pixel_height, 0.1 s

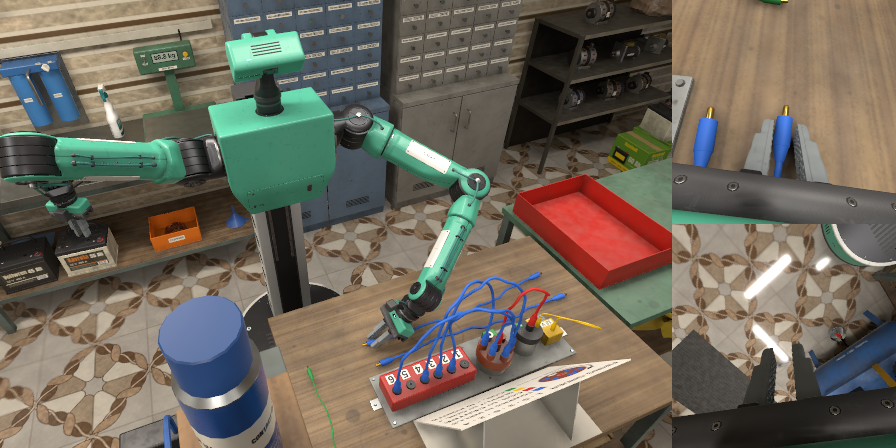R -816 888 1029, 0 100 0, 99 0 -16, 17. L 74 1110 768, -68 70 -19, -27 0 96, 22. Base. Camera 1128, -2 65 76, 100 3 0

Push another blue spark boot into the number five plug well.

R082231239 L373340013 B500500500
